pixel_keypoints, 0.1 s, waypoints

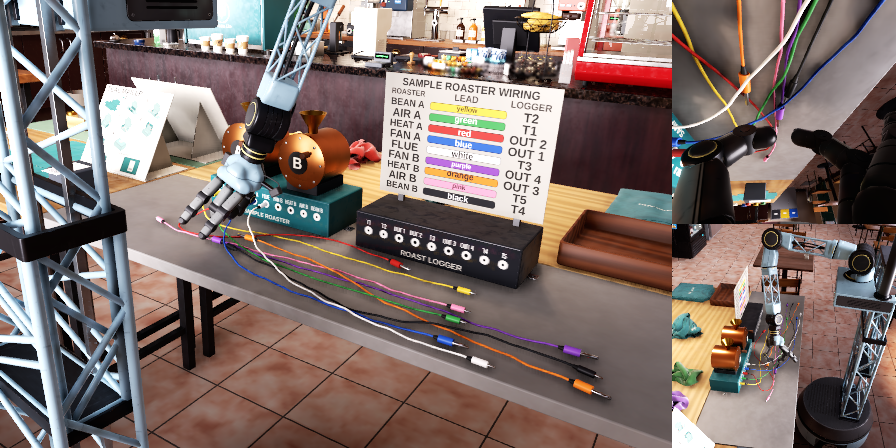R -269 -14 1440, -42 80 43, -44 24 -87, 17, tips 0 -21 158, 30 125 157, 0 19 160, -30 124 157. Base. Camera 586, 3 -93 -36

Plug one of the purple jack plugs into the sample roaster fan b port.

R406432502393491500385495504t500499500i500499501m500501500r500500500 B500500500
